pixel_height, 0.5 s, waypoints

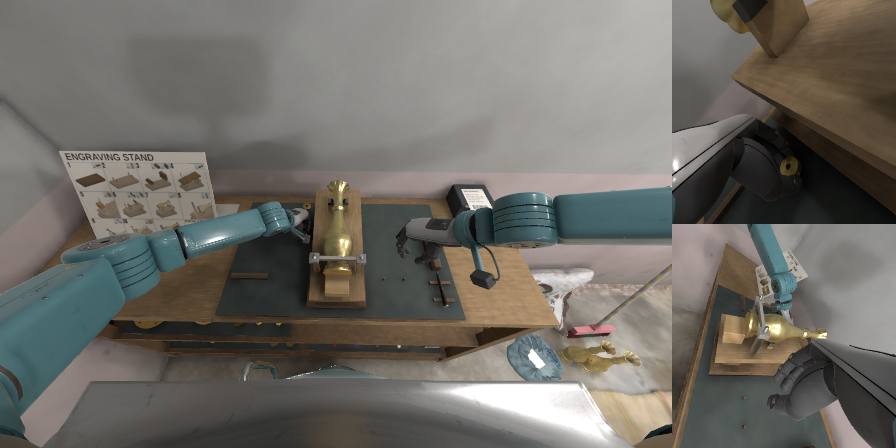R 172 441 254, -1 100 0, -75 -1 66, 16, tips 16 31 124, 24 62 125, 7 62 125. L -114 615 438, -1 100 0, -27 0 -96, 23, tips 15 -25 124, 24 -64 126, 6 -64 125. Base. Head 0 52. Camera 643, 0 79 61, 100 0 0

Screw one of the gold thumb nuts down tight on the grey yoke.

R412254202500500500501t500499500i500500500m500500500 L300229049500500499485t501488497i499507498m500504498 B500500500 E499498
